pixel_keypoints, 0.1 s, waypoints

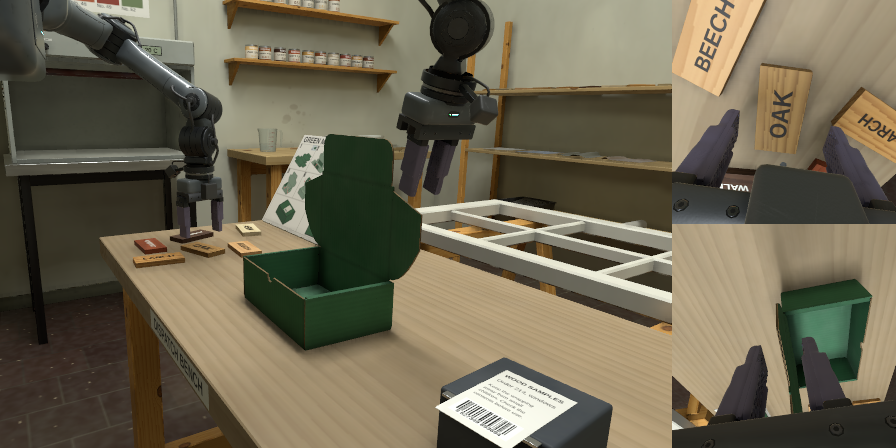R 119 -56 705, -17 88 44, -85 9 -51, 34. L -321 12 1201, -2 97 23, -64 16 -75, 80. Camera 339, 2 -98 -22

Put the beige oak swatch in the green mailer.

R614318496604440505572443502 L362433509347511507380501509
